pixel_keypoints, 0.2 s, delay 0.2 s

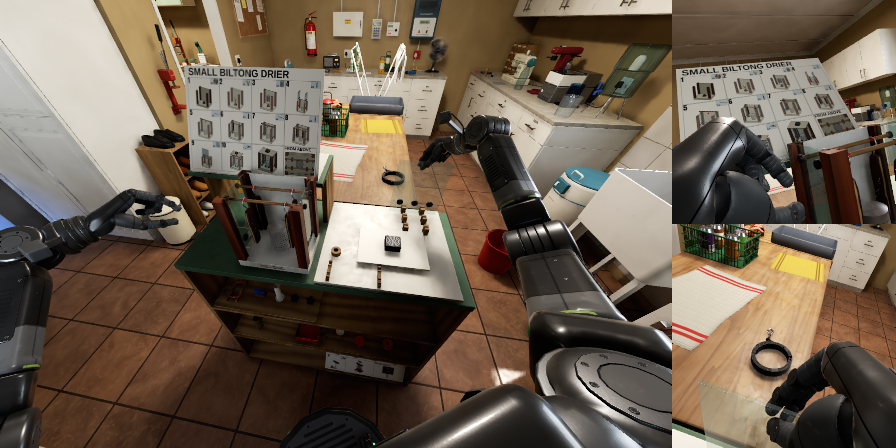R 292 -197 750, -41 56 72, 19 -72 67, 0, tips 15 39 124, 23 53 126, 6 53 125, -9 40 59, -21 40 53. L -382 -23 525, 73 16 66, -18 98 -4, 7, tips 15 -31 125, 16 -61 125, 7 -44 74, -10 -41 66, -22 -40 59. Base. Head -20 42. Camera 575, 0 -74 -67

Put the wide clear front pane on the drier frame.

R615358484t502515494i498491497m500494497r499502498l500501499 L265467500336494499338474500t500500500i500500500m500500499r500500500l500500500 B500500500 E501500
